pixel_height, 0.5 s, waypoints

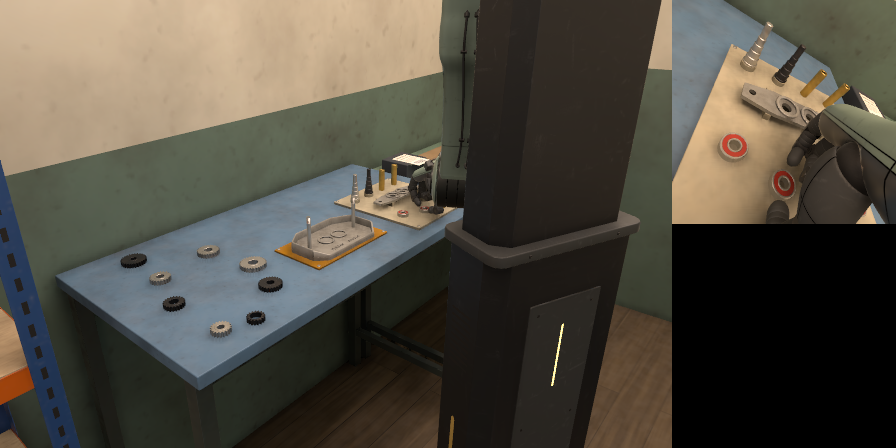R 238 589 1420, 0 100 0, -44 0 90, 28, tips 22 24 129, 22 89 131, 8 53 90, -13 48 80. Base. Camera 593, -1 40 91, 100 2 0

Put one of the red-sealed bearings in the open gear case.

R424211000500500500494t501505500i501495500m500500500r500501500 B500500500
